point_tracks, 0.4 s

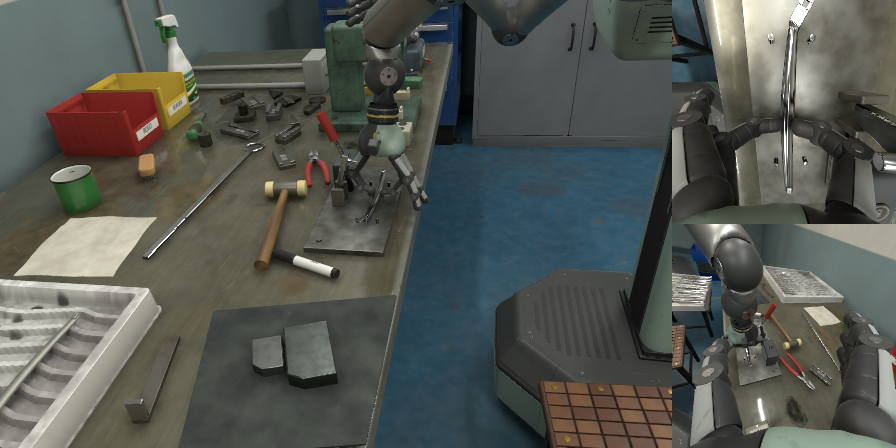R 95 -410 1111, -57 68 -47, -82 -47 33, 126, tips 0 -75 145, 23 74 147, 0 74 147, -23 74 147. L 85 -55 1076, -2 94 34, -95 -13 29, 9, tips 0 17 129, 23 -82 143, 0 -9 131, -23 -88 141. Camera 559, -10 -84 -53
0: (410.9, -5.3, 1.168)
1: (412.5, 35.4, 1.088)
2: (351.7, 10.7, 1.135)
3: (0.000, -0.075, 0.145)
4: (0.023, 0.074, 0.147)
5: (0.000, 0.074, 0.147)
6: (-0.023, 0.074, 0.147)
10: (380.7, 135.1, 1.035)
11: (370.8, 194.6, 1.080)
12: (384.8, 196.2, 1.071)
13: (0.000, 0.017, 0.129)
14: (0.023, -0.082, 0.143)
15: (0.000, -0.009, 0.131)
16: (-0.023, -0.088, 0.141)

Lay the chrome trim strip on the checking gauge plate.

0: (410.8, -5.2, 1.168)
1: (412.4, 35.5, 1.088)
2: (351.6, 10.8, 1.135)
10: (380.4, 137.5, 1.038)
11: (372.6, 197.1, 1.081)
12: (382.4, 198.2, 1.075)
13: (0.000, 0.014, 0.127)
15: (0.000, -0.004, 0.128)
16: (-0.023, -0.092, 0.138)
